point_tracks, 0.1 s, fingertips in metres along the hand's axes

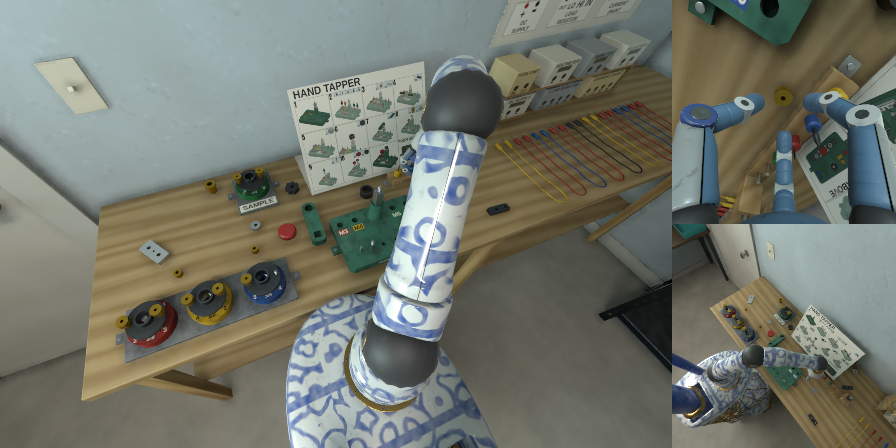R 250 -155 843, 1 57 82, -40 -75 52, 44, tips 0 -30 146, 26 15 146, -26 15 147. Base. Head -22 55. Camera 675, 0 -57 -82
0: (429.7, 138.2, 0.744)
1: (425.1, 178.3, 0.826)
2: (413.0, 164.1, 0.860)
3 thumb: (0.000, -0.030, 0.146)
4 index: (0.026, 0.015, 0.146)
5 middle: (-0.026, 0.015, 0.147)
base: (0.000, 0.000, 0.000)
head: (-0.382, 0.959)

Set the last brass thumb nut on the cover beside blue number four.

0: (429.5, 139.3, 0.747)
1: (424.9, 179.2, 0.829)
2: (412.9, 165.0, 0.863)
